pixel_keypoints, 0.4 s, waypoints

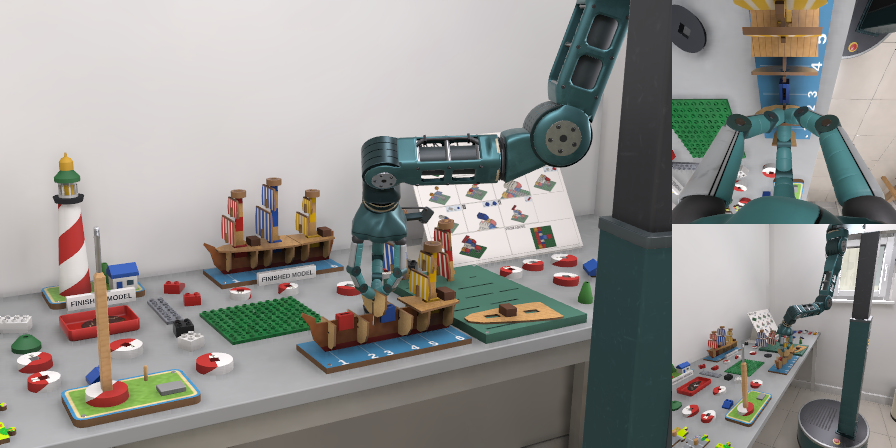R 68 109 1487, -3 96 27, -4 27 -96, 0, tips 0 -6 151, 6 3 151, -10 6 152. Base. Camera 1342, 1 -97 -25

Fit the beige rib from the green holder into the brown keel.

R542509503539607506539616500t500516491i480488485m522487485 B500500500
